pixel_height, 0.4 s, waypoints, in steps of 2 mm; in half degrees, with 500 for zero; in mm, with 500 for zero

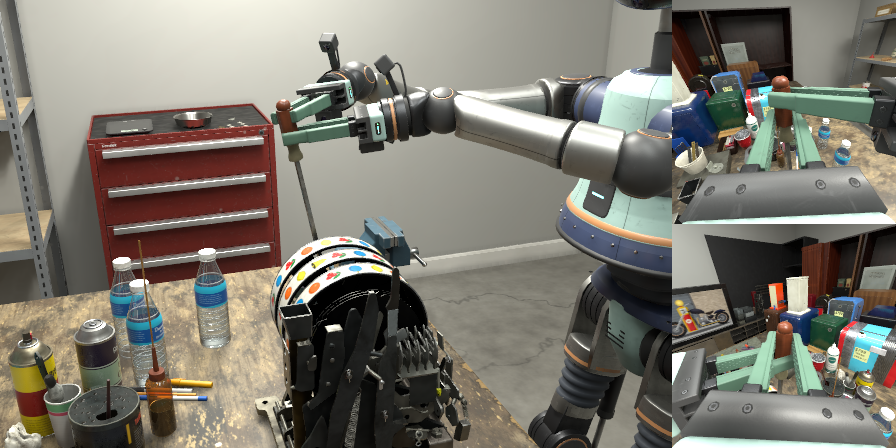R -76 210 1012, -46 7 -89, -87 17 46, 23. L -72 239 1008, -99 14 -2, -2 -1 100, 23. Camera 1540, -1 35 94, 100 2 0

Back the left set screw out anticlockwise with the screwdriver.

R292116665494476502477 L295136650496476502477
